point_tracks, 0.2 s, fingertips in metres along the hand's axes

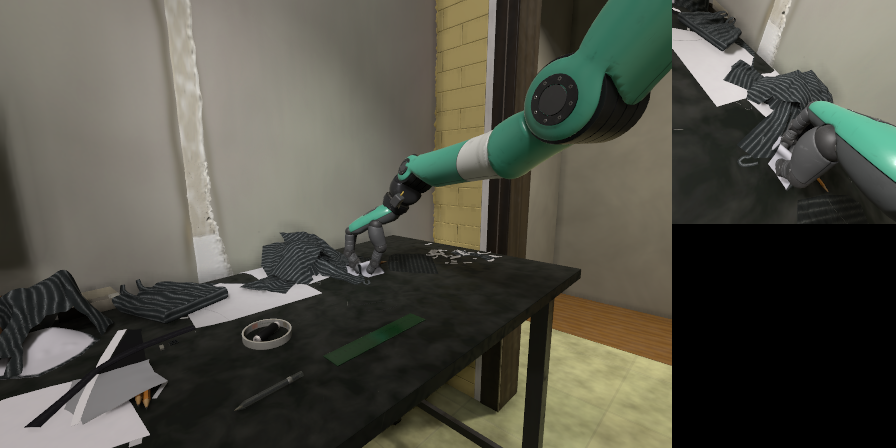R 75 110 859, 3 98 19, -85 -7 52, 12, tips 23 44 151, 30 75 153, 6 78 153. Camera 1036, -4 -98 -18
0: (363.9, 219.7, 0.837)
1: (370.2, 266.9, 0.851)
2: (359.1, 265.2, 0.867)
3 thumb: (0.023, 0.044, 0.151)
4 index: (0.030, 0.075, 0.153)
5 middle: (0.006, 0.078, 0.153)

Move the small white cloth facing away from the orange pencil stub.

0: (363.8, 219.8, 0.837)
1: (369.7, 267.0, 0.852)
2: (359.5, 265.4, 0.867)
3 thumb: (0.023, 0.046, 0.151)
4 index: (0.030, 0.074, 0.153)
5 middle: (0.006, 0.076, 0.153)
